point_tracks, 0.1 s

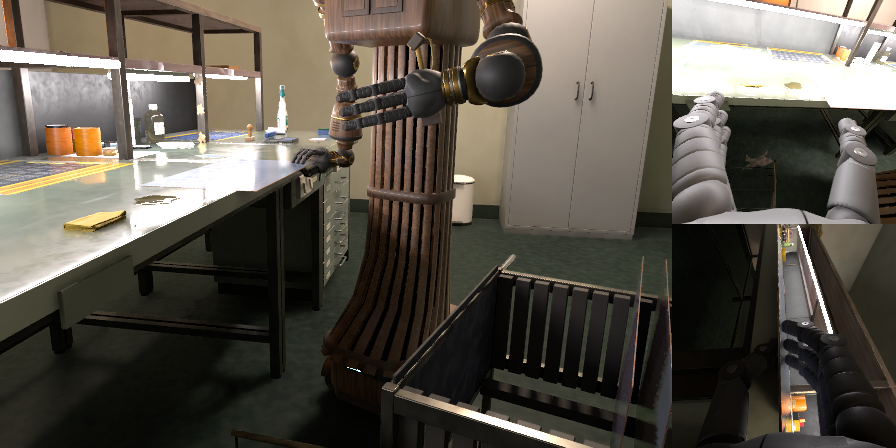R -123 -206 1808, -66 18 -73, 1 -97 -24, 0, tips 0 -10 146, 23 6 147, 0 7 147, -23 7 147. L 45 -203 925, -92 12 38, 33 -28 90, 126, tips 0 76 145, 23 -74 147, 0 -74 147, -23 -74 147. Camera 1045, 1 -97 -24
0: (322.8, 159.3, 1.895)
1: (298.8, 165.4, 1.810)
2: (298.8, 159.5, 1.805)
3: (0.000, -0.010, 0.146)
4: (0.023, 0.006, 0.147)
5: (0.000, 0.007, 0.147)
6: (-0.023, 0.007, 0.147)
10: (428.5, 91.1, 0.880)
11: (371.8, 102.8, 0.991)
12: (347.7, 110.0, 0.859)
13: (0.000, 0.076, 0.145)
14: (0.023, -0.074, 0.147)
15: (0.000, -0.074, 0.147)
16: (-0.023, -0.074, 0.147)

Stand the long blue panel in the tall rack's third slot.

0: (322.2, 156.3, 1.891)
1: (298.0, 161.0, 1.805)
2: (298.2, 155.1, 1.801)
3: (0.000, 0.007, 0.137)
4: (0.023, -0.002, 0.143)
5: (0.000, 0.001, 0.144)
6: (-0.023, 0.002, 0.144)
10: (428.5, 91.2, 0.880)
11: (371.8, 102.8, 0.991)
12: (347.7, 110.0, 0.859)
